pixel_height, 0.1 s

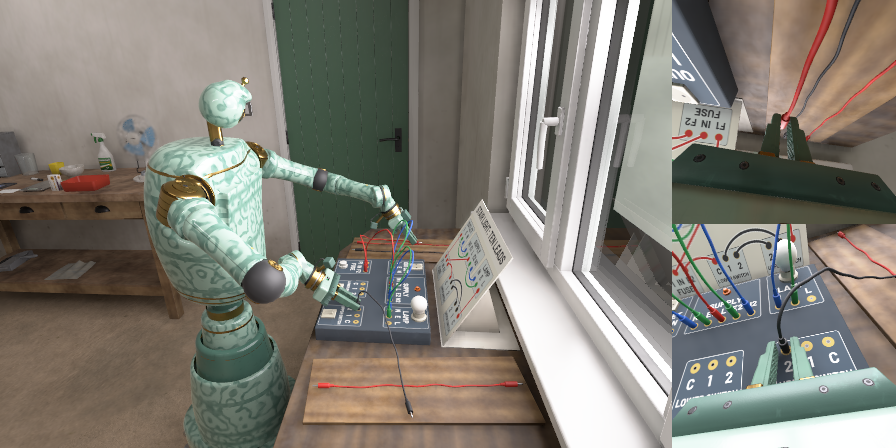R 12 653 1006, 81 57 -13, -16 0 -99, 19. L 245 638 1386, 56 82 -10, 23 -3 97, 11. Base. Camera 717, -2 37 93, 100 7 0

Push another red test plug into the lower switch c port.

R354302066500500501507 L400229122517524501489 B500500500
